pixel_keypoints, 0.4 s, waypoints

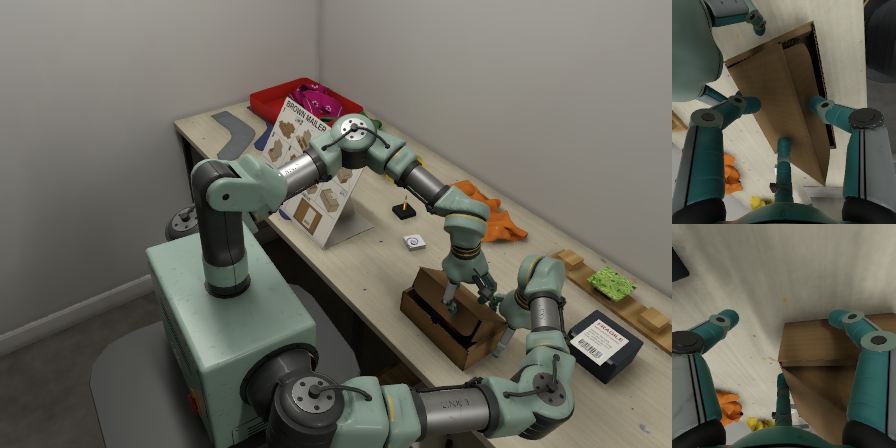R 400 250 1184, 0 62 78, -99 -8 6, 110, tips 0 -63 147, 55 31 147, -55 31 147. L 286 163 1148, 14 73 67, -70 55 -46, 62, tips 0 40 147, 33 -19 146, -33 -19 146. Base. Camera 984, 3 -77 -63

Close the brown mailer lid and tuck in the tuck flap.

R686621500700663500640655500t500500500i500500500m504505499 L629553505619622508636594502t500493499i500500499m500500500 B500500500
